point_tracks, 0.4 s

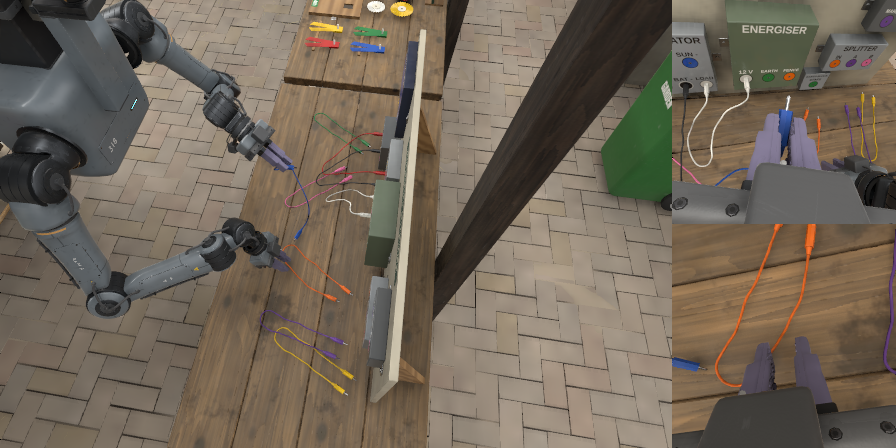R -159 122 1232, 49 48 73, -16 87 -47, 22. L -137 -160 1074, 75 61 26, -47 76 -44, 11. Base. Camera 1242, 0 -48 -88
0: (258.3, 245.5, 1.145)
1: (284.5, 256.5, 1.242)
2: (281.6, 269.0, 1.222)
10: (247.7, 133.1, 1.043)
11: (280.7, 167.3, 1.067)
12: (286.9, 159.1, 1.081)
base: (0.000, 0.000, 0.000)

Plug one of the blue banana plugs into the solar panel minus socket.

0: (258.3, 245.5, 1.145)
1: (284.6, 256.5, 1.242)
2: (281.6, 269.0, 1.222)
10: (242.4, 147.1, 1.107)
11: (271.4, 179.8, 1.151)
12: (275.2, 174.8, 1.160)
